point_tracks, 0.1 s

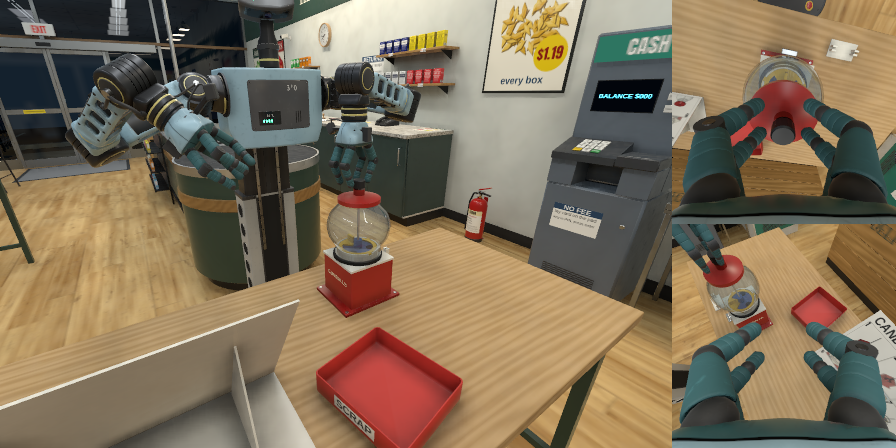R -177 -97 587, 74 61 29, 5 38 -92, 46, tips 19 -31 131, 19 31 131, -19 31 131, -19 -31 131. L 43 -112 785, 1 92 38, 74 -27 62, 40, tips 19 28 131, 19 -28 131, -19 -28 131, -19 28 131. Base. Camera 519, -1 -92 -38
0: (180.3, 124.0, 0.553)
1: (242.0, 165.9, 0.618)
2: (233.6, 174.2, 0.557)
3: (0.019, -0.031, 0.131)
4: (0.019, 0.031, 0.131)
5: (-0.019, 0.031, 0.131)
6: (-0.019, -0.031, 0.131)
10: (353.2, 126.1, 0.739)
11: (361.2, 175.1, 0.803)
12: (344.0, 179.5, 0.766)
13: (0.019, 0.028, 0.131)
14: (0.019, -0.028, 0.131)
15: (-0.019, -0.028, 0.131)
16: (-0.019, 0.028, 0.131)
base: (0.000, 0.000, 0.000)

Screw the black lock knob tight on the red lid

0: (180.1, 124.1, 0.552)
1: (241.9, 165.9, 0.618)
2: (233.4, 174.4, 0.557)
10: (353.1, 125.9, 0.738)
11: (359.9, 175.3, 0.800)
12: (344.9, 179.0, 0.768)
13: (0.019, 0.022, 0.131)
14: (0.019, -0.022, 0.131)
15: (-0.019, -0.022, 0.131)
16: (-0.019, 0.022, 0.131)
